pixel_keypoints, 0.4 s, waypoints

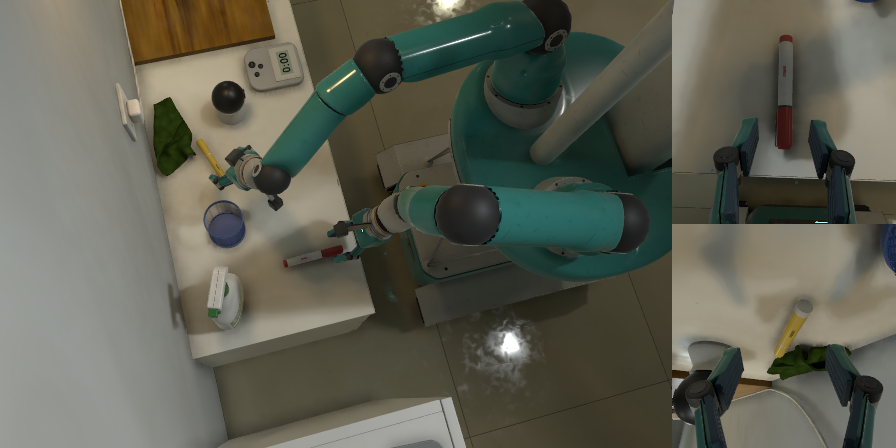R -236 -127 1433, -49 -16 86, -65 72 -24, 74. L 6 46 1404, -60 35 72, -26 -94 24, 46. Camera 1422, 7 -26 -96

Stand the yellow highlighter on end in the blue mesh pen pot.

R413422502406393501378433502 L537502502498510502506553502
